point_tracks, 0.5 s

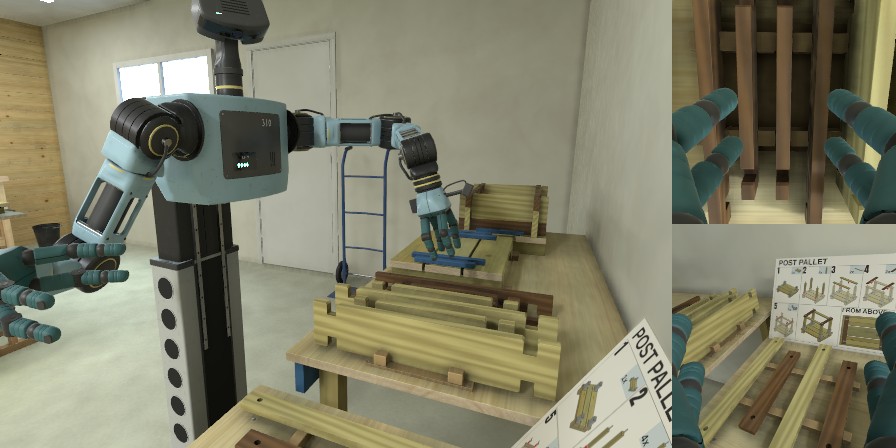R -283 70 454, 100 6 -1, -2 32 -95, 112, tips 19 -66 131, 19 66 131, -19 66 131, -19 -66 131. L 241 53 890, 28 96 6, -45 19 -88, 56, tips 19 35 131, 19 -37 132, -19 -37 132, -19 37 132. Base. Camera 399, -1 -98 -20
0: (-22.7, 279.2, 0.455)
1: (114.8, 261.6, 0.517)
2: (41.3, 317.1, 0.392)
3: (0.019, -0.066, 0.131)
4: (0.019, 0.066, 0.131)
5: (-0.019, 0.066, 0.131)
6: (-0.019, -0.066, 0.131)
10: (429.9, 194.7, 0.883)
11: (440.7, 251.3, 0.857)
12: (447.9, 243.1, 0.923)
13: (0.019, 0.035, 0.131)
14: (0.019, -0.037, 0.132)
15: (-0.019, -0.037, 0.132)
16: (-0.019, 0.037, 0.132)
base: (0.000, 0.000, 0.000)

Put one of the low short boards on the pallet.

0: (-22.9, 279.5, 0.455)
1: (114.6, 261.9, 0.517)
2: (41.1, 317.3, 0.392)
10: (431.5, 227.0, 0.895)
11: (431.8, 282.3, 0.893)
12: (436.6, 276.0, 0.935)
13: (0.019, 0.021, 0.132)
14: (0.019, -0.021, 0.131)
15: (-0.019, -0.021, 0.131)
16: (-0.019, 0.021, 0.131)
